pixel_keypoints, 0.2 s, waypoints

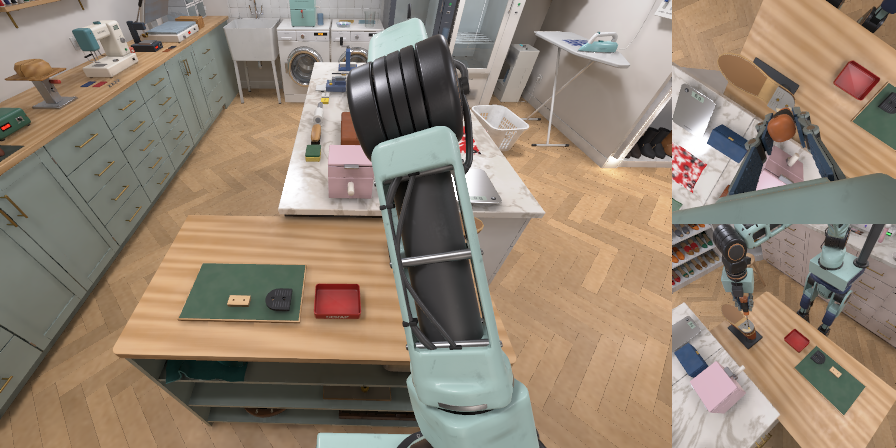R 173 -129 740, 16 70 70, -69 59 -43, 31. Base. Camera 765, 0 -72 -69

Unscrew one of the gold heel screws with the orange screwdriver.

R570355503571420491565425512 B500500500
